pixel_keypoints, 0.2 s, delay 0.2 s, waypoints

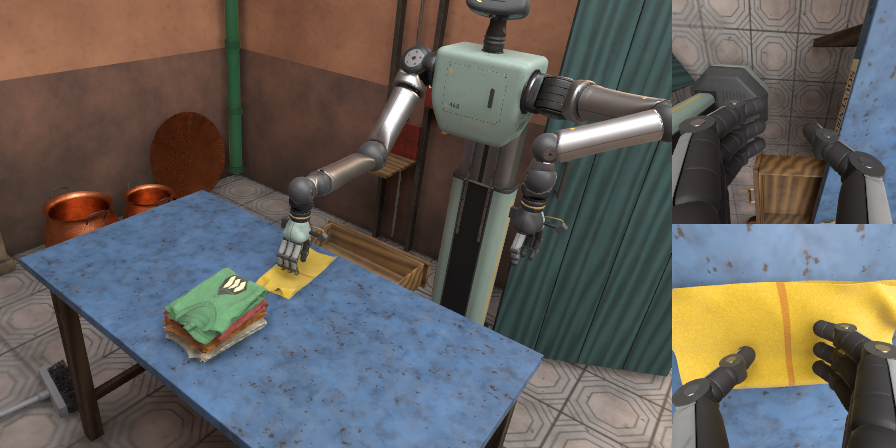R -117 114 1601, -9 89 45, -48 36 -80, 57, tips 0 -38 145, 23 36 146, 0 37 146, -23 37 147. L 501 86 1463, -5 87 49, -64 35 -68, 36, tips 0 28 145, 23 -26 146, 0 -26 147, -23 -26 146. Base. Camera 1716, 6 -87 -48

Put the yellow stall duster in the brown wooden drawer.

R463505502466552500454566504t500500500i500500500m500500500r500501500 L691488500678550502685541498t500500500i500500500m500500500r500500500 B500500500
